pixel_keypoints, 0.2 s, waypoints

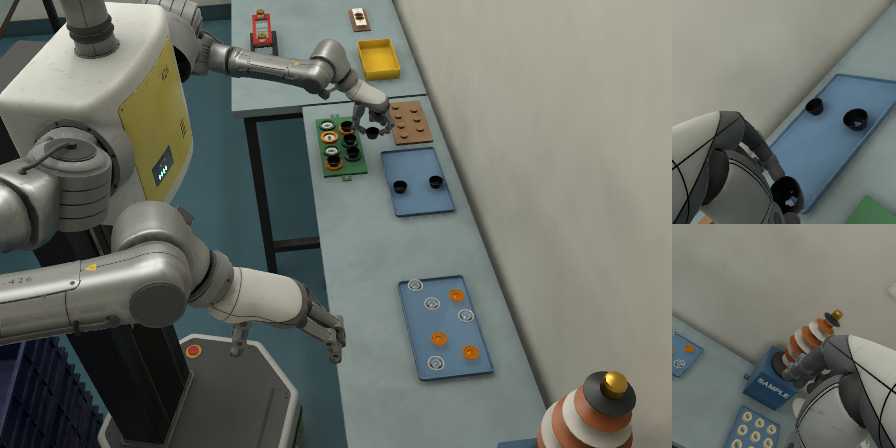R -64 147 812, 8 70 71, 100 -7 -4, 104, tips 9 -10 133, 25 112 135, 7 113 135, -11 113 131. L 97 -236 1686, 7 71 70, -98 -9 19, 20, tips 15 -24 122, 17 -73 123, 7 -48 68, -11 -47 61. Base. Camera 1920, -3 -70 -71

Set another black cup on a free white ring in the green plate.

R434582500 L512306509509363507520363510t500494499i501506498m500500500r500500500 B500500500
